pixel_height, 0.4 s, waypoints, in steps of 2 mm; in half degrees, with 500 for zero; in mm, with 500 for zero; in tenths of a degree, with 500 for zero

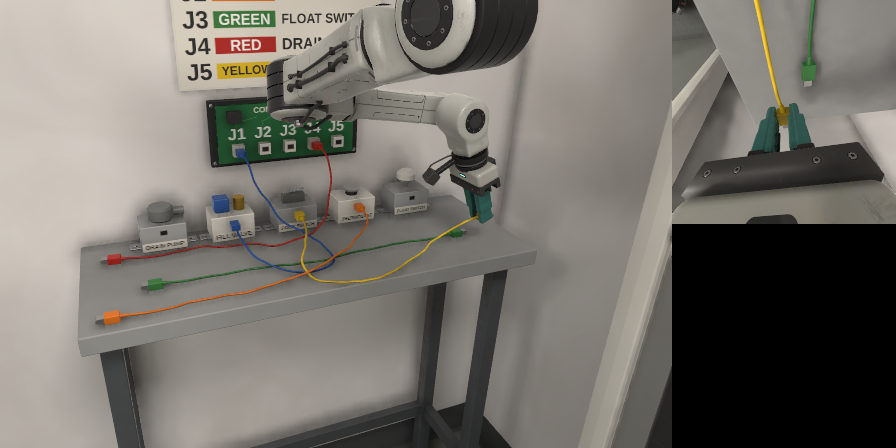R 309 454 1054, 31 94 16, -45 -1 89, 17. Base. Camera 1371, 1 42 91, 100 -2 0

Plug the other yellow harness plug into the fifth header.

R450179497499447500483 B500500500
